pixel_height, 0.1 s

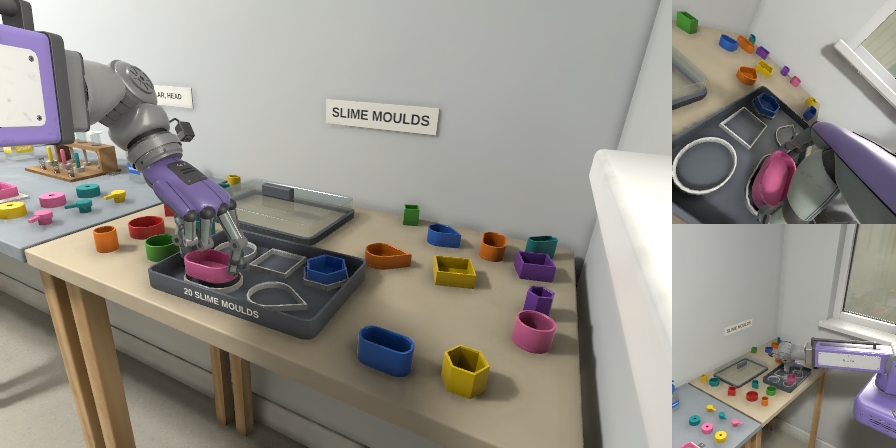R -160 249 492, 0 100 0, 90 0 -43, 71, tips 15 3 122, 24 89 123, 6 89 123, -8 29 66, -17 31 58. Base. Camera 293, 1 37 93, 100 -3 0

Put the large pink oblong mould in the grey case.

R211255043501500500485t501507500i499495500m500497500r500500498l501500501
